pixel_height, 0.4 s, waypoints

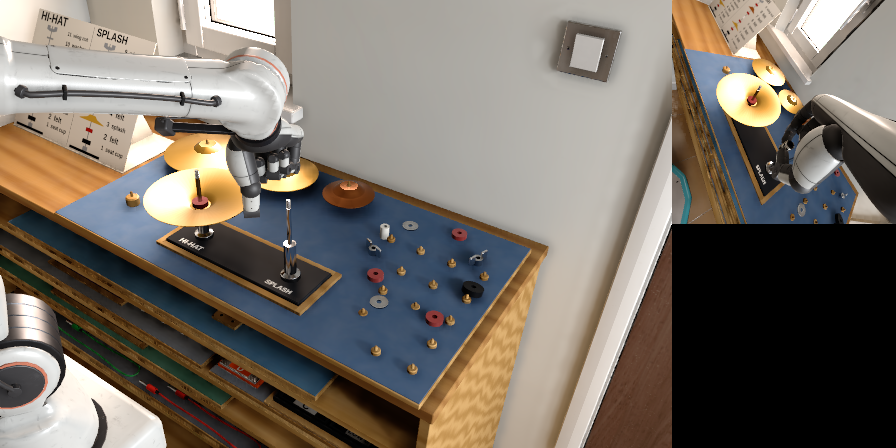R -121 563 850, 1 100 2, -3 -2 100, 3, tips 25 49 154, 26 82 156, 9 64 89, -14 60 80, -31 59 72. Base. Camera 752, 1 58 82, 100 -2 0

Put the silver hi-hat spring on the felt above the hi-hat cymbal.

R203168182501503501497t501505498i501495498m500500500r500500500l501500500 B500500500
